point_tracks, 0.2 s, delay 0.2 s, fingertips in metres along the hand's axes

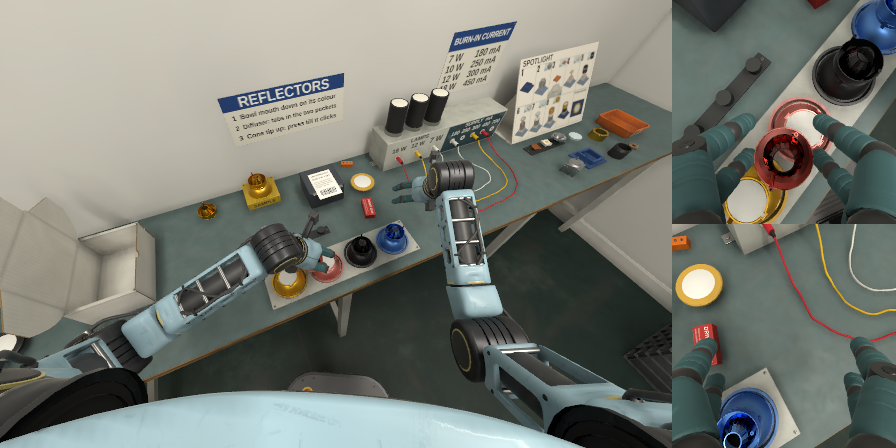R 236 -79 711, 5 6 100, 100 7 -5, 112, tips 19 -66 131, 19 66 131, -19 66 131, -19 -66 131. L -55 74 638, 21 15 97, 89 39 -26, 49, tips 19 33 131, 19 -32 131, -19 -34 132, -19 34 131. Base. Camera 1456, 0 -58 -82
0: (431.9, 186.9, 0.591)
1: (394.4, 193.8, 0.714)
2: (441.1, 196.9, 0.707)
3 thumb: (0.019, -0.066, 0.131)
4 index: (0.019, 0.066, 0.131)
5 middle: (-0.019, 0.066, 0.131)
6 ring: (-0.019, -0.066, 0.131)
10: (296.4, 250.0, 0.523)
11: (325.2, 257.6, 0.630)
12: (302.0, 246.4, 0.647)
13 thumb: (0.019, 0.033, 0.131)
14 index: (0.019, -0.032, 0.131)
15 middle: (-0.019, -0.034, 0.132)
16 ring: (-0.019, 0.034, 0.131)
base: (0.000, 0.000, 0.000)

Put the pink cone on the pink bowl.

0: (431.8, 186.9, 0.591)
1: (394.4, 193.8, 0.715)
2: (441.1, 196.9, 0.707)
6 ring: (-0.019, -0.066, 0.132)
10: (303.7, 255.8, 0.514)
11: (332.7, 263.5, 0.619)
12: (309.5, 251.0, 0.639)
13 thumb: (0.019, 0.032, 0.131)
14 index: (0.019, -0.033, 0.131)
15 middle: (-0.019, -0.024, 0.129)
16 ring: (-0.019, 0.024, 0.129)
